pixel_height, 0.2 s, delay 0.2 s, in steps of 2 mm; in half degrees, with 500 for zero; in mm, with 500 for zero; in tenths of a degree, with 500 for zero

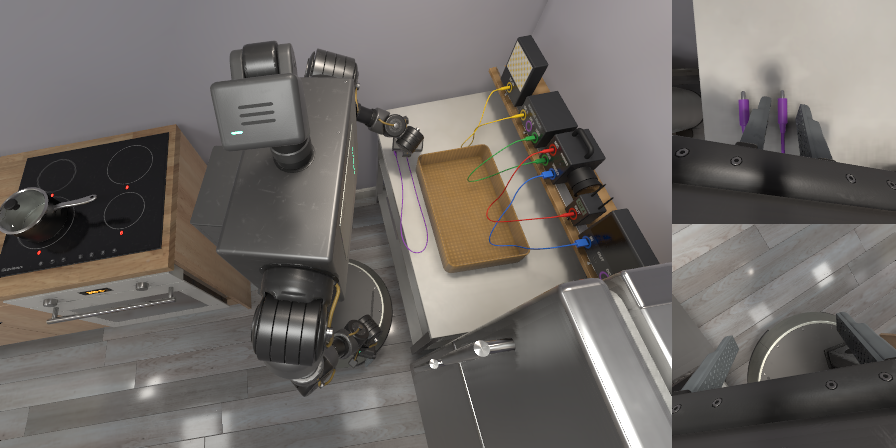R -68 1348 84, -31 88 -36, -95 -24 22, 110. L 176 1168 865, 5 87 49, 99 1 -11, 30. Base. Camera 1968, -8 90 42, 100 9 0

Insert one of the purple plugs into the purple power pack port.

R350358310 L405148397500500500471 B500500500
